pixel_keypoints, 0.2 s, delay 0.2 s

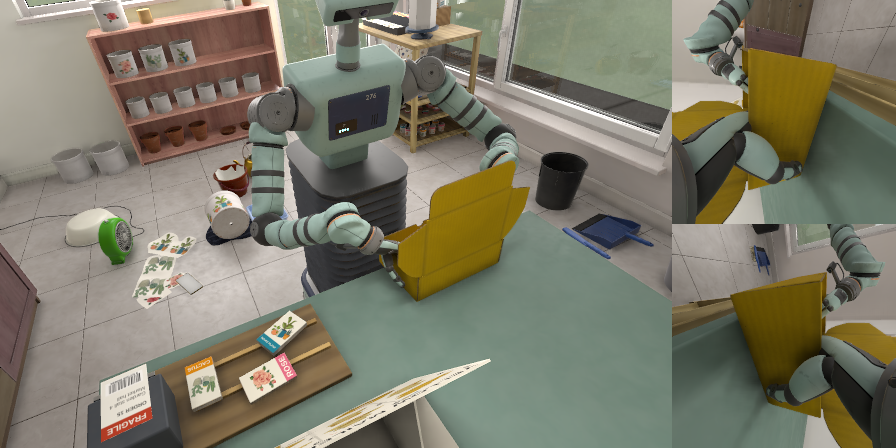R 162 127 907, 36 93 6, 88 -36 30, 15, tips 12 24 105, 17 55 106, 3 49 105. L 364 52 973, 30 95 4, 90 -30 30, 13, tips 13 -23 104, 18 -49 106, 3 -49 105. Base. Camera 1467, -9 -79 -60

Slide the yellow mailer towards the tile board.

R545523473560601471570594468t501509498i500494499m500496500 L632473475650543469643546473t501481495i499512494m500506497 B500500500
